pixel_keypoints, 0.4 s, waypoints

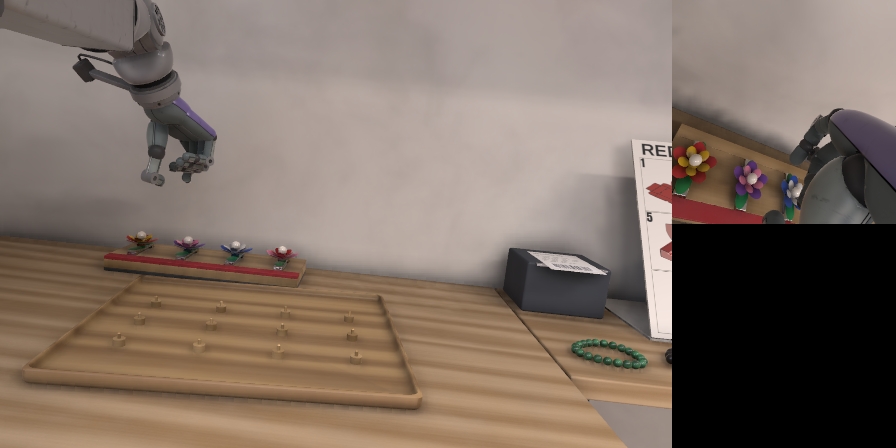R -237 -55 771, -9 98 16, 38 -12 92, 24, tips 16 18 106, 17 78 105, 7 37 86, -9 31 78, -18 32 70. Base. Camera 225, 9 -98 -16

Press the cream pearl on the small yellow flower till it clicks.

R351319480337447484358445478t500499500i500500500m500499499r500500499l501500500 B500500500
